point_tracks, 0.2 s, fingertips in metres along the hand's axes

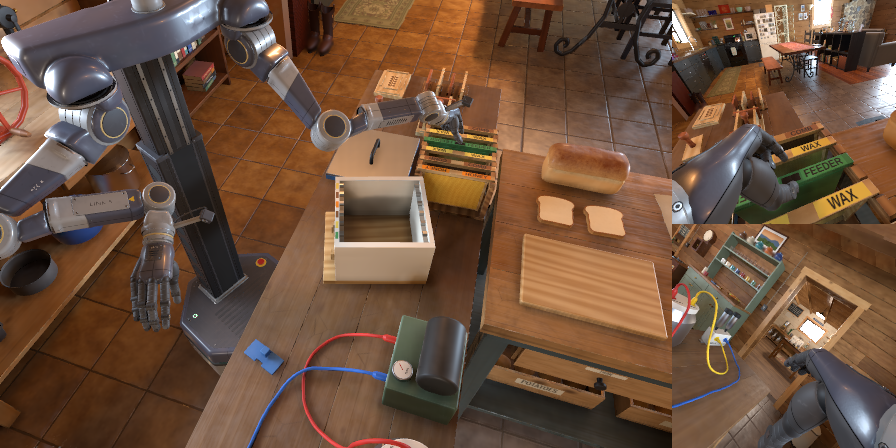R -338 176 874, 9 96 25, 11 24 -96, 96, tips 15 -12 123, 21 106 124, 4 106 125, -13 107 122, -28 104 102. L 406 -290 1399, 50 63 59, -26 76 -59, 19, tips 15 -23 125, 15 -70 126, 6 -43 74, -10 -40 66, -21 -39 60. Base. Camera 1065, -1 -65 -76
0: (157.9, 253.5, 0.845)
1: (176.0, 297.7, 0.930)
2: (161.2, 322.4, 0.819)
3 thumb: (0.015, -0.012, 0.123)
4 index: (0.021, 0.106, 0.124)
5 middle: (0.004, 0.106, 0.125)
6 ring: (-0.013, 0.107, 0.122)
7 little: (-0.028, 0.104, 0.102)
10: (446.6, 104.8, 1.328)
11: (458.9, 137.8, 1.388)
12: (460.0, 130.2, 1.410)
13 thumb: (0.015, -0.023, 0.125)
14 index: (0.015, -0.070, 0.126)
15 middle: (0.006, -0.043, 0.074)
16 ring: (-0.010, -0.040, 0.066)
17 little: (-0.021, -0.039, 0.060)
base: (0.000, 0.000, 0.000)

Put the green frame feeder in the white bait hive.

10: (445.2, 109.8, 1.341)
11: (457.5, 142.4, 1.400)
12: (458.7, 134.7, 1.423)
15 middle: (0.006, -0.043, 0.075)
17 little: (-0.021, -0.039, 0.059)
